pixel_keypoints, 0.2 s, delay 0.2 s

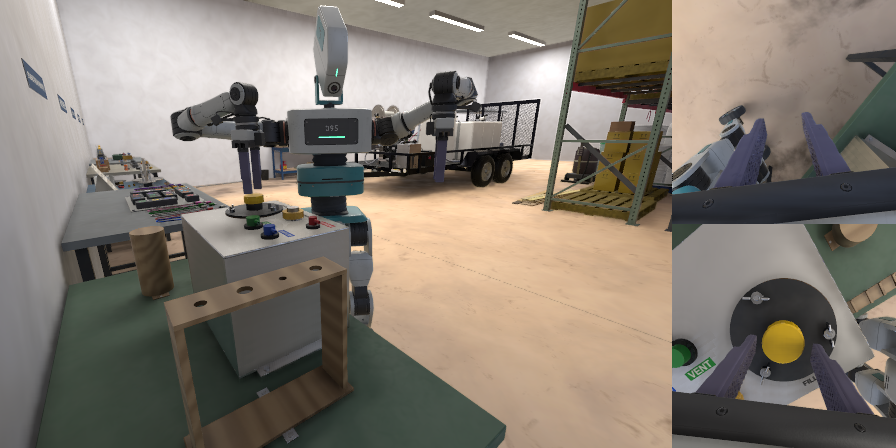R -250 -110 936, 2 96 28, 10 -28 95, 71. L 310 -143 939, 2 96 28, -22 28 -94, 47. Base. Camera 522, -2 -96 -28

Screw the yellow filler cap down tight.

R411348479407414468421408490 L604367500 B500500500
